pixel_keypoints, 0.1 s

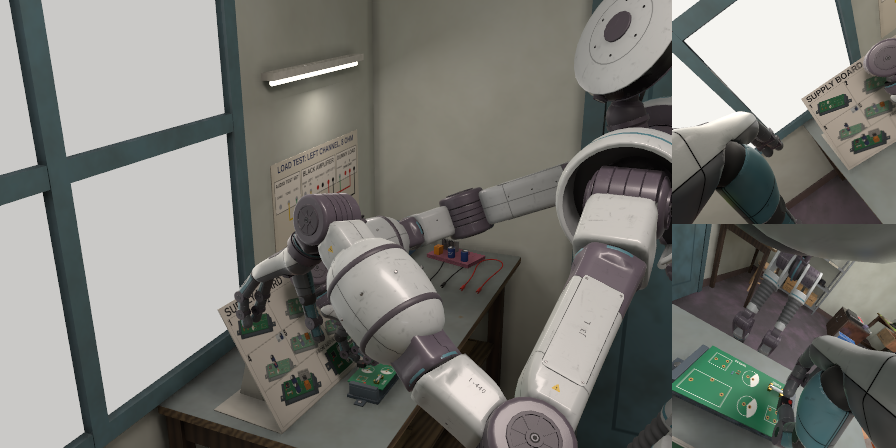R 60 327 1622, 4 94 33, 85 14 -50, 3, tips 24 42 134, 27 75 135, 9 56 79. L -93 179 1244, 3 95 32, 85 14 -51, 119, tips 21 14 152, 30 -130 154, 6 -130 154. Base. Camera 905, -3 -95 -32

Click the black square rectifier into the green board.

R523647502521714500527716503t501509495i502490495m500500500 L443553500480659501417634501 B500500500
